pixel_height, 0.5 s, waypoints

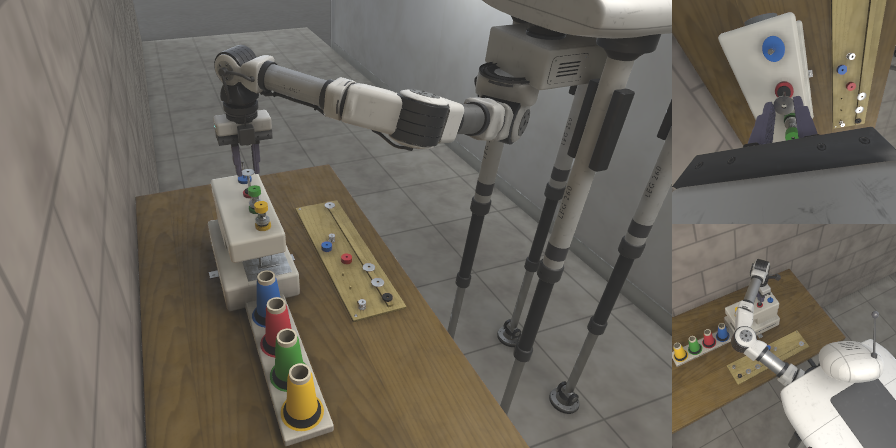R -191 525 941, -1 100 0, 94 1 33, 27. Base. Camera 775, 0 58 81, 100 0 0

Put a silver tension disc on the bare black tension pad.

R247172238500500500474 B500500500
